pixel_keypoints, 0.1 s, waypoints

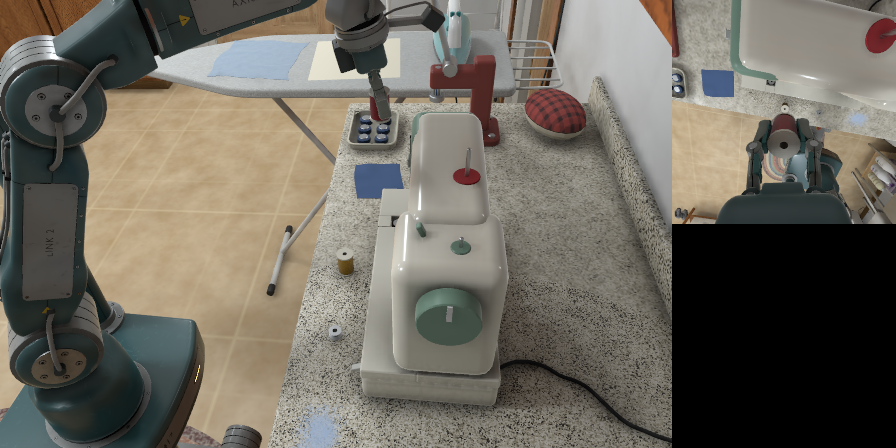R 65 -170 791, 28 70 66, 10 66 -75, 28. Camera 736, -8 -75 -66

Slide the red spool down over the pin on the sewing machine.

R562182413578301419584323425
